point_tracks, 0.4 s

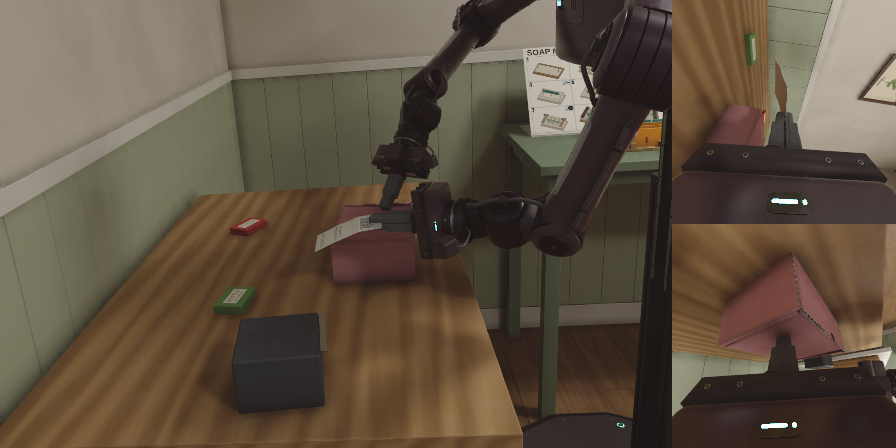R 100 -40 1319, -36 90 -25, 78 14 -61, 0. L 68 -4 1066, -87 1 49, -18 -93 -31, 0. Base. Camera 483, -7 -94 -32
0: (405.7, 150.2, 1.349)
1: (381.4, 202.0, 1.325)
2: (389.7, 203.3, 1.312)
10: (448.6, 219.5, 1.007)
11: (376.1, 214.5, 1.063)
12: (378.2, 226.2, 1.069)
base: (0.000, 0.000, 0.000)

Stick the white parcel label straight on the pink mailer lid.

0: (406.2, 151.6, 1.350)
1: (382.3, 203.7, 1.326)
2: (390.7, 204.9, 1.313)
10: (455.6, 194.9, 1.128)
11: (391.4, 191.0, 1.187)
12: (393.2, 201.7, 1.193)
base: (0.000, 0.000, -0.001)
